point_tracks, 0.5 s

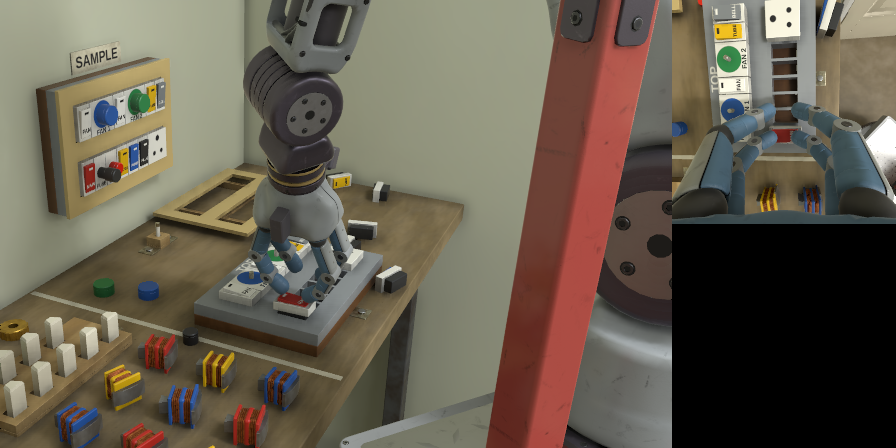R -40 62 889, 1 73 68, 92 26 -29, 17, tips 18 -16 147, 18 16 146, -18 16 146, -18 -17 146. Base. Camera 1265, 5 -91 -40
0: (297.0, 198.1, 0.808)
1: (287.0, 271.4, 0.894)
2: (315.4, 280.3, 0.884)
3: (0.018, -0.016, 0.147)
4: (0.018, 0.016, 0.146)
5: (-0.018, 0.016, 0.146)
6: (-0.018, -0.017, 0.146)
base: (0.000, 0.000, 0.000)

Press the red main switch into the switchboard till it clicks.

0: (297.8, 216.8, 0.820)
1: (287.3, 287.4, 0.906)
2: (315.7, 296.5, 0.896)
3: (0.018, -0.017, 0.146)
5: (-0.018, 0.017, 0.148)
